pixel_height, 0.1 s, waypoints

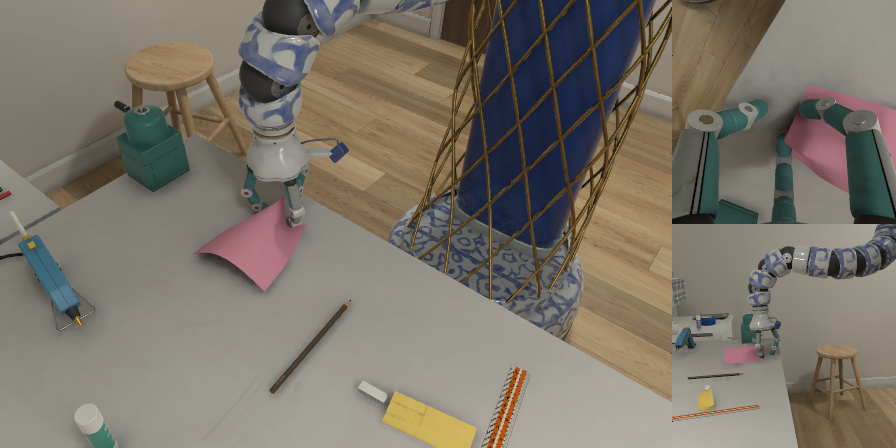R -79 603 661, 3 100 4, -52 5 -85, 37, tips 0 -27 147, 23 13 146, -23 13 147. Camera 618, 0 69 72, 100 -1 0

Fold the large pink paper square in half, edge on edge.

R283209014500500500502t500500499i502502501m499501500
